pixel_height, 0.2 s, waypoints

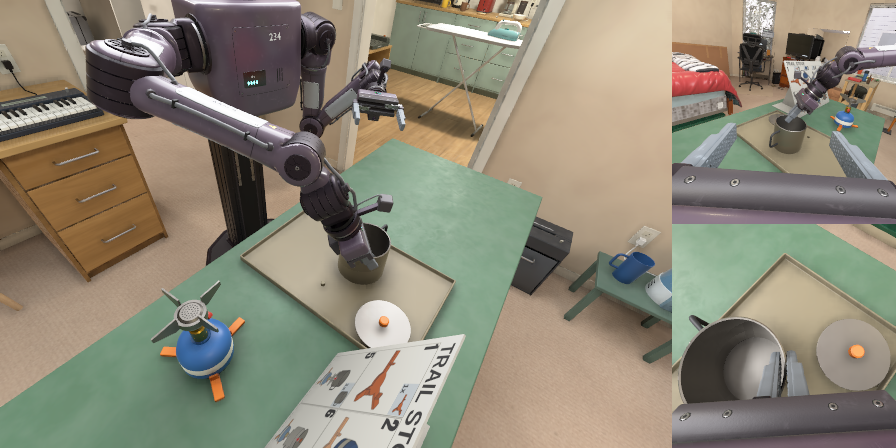R 118 488 422, 53 84 8, 14 0 -99, 7. L 144 328 765, 2 14 -99, -100 -6 -3, 110. Base. Camera 575, 6 67 74, 100 -9 0

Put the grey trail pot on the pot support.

R370260086500500500493 L379121247500500500500 B500500500
